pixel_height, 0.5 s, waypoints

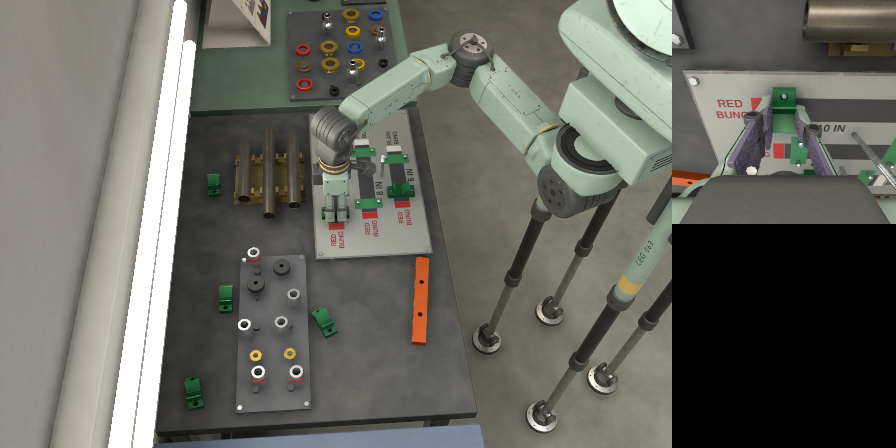R -8 1144 898, 0 100 -1, -7 1 100, 26. Base. Camera 1165, -1 80 60, 100 1 0

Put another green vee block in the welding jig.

R334207024500500499517 B500500500
